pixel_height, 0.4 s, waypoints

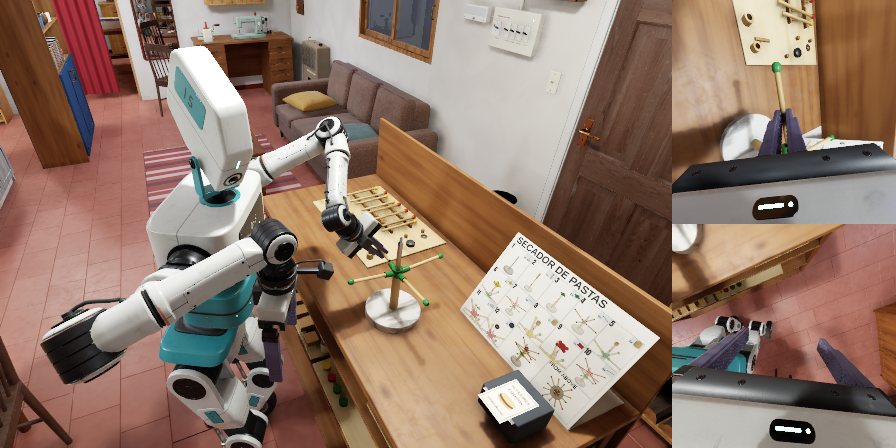R -98 659 540, 0 100 0, -10 0 -99, 128. L 147 773 990, 55 73 39, 67 -67 32, 9. Base. Camera 949, 0 56 83, 100 -1 0

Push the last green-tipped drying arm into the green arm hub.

R283345290 L381253176500500500491 B500500500
